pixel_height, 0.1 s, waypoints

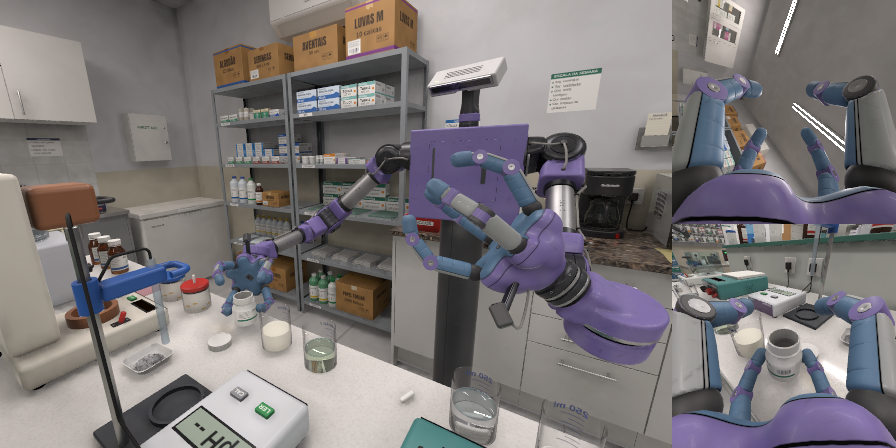R -246 354 706, 14 5 -99, -70 71 -6, 98, tips 0 -68 179, 68 0 179, 3 50 180, -49 -4 180. L 144 66 436, -74 -57 34, -25 -23 -94, 91, tips 0 55 179, 55 0 179, -1 -56 179, -54 0 178. Camera 446, -1 24 97, 100 3 0

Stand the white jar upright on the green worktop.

R244303070500500499486t500499500i500500500m497493499r506504498 L436193380500499500501t500501500i500500500m500500500r500500500
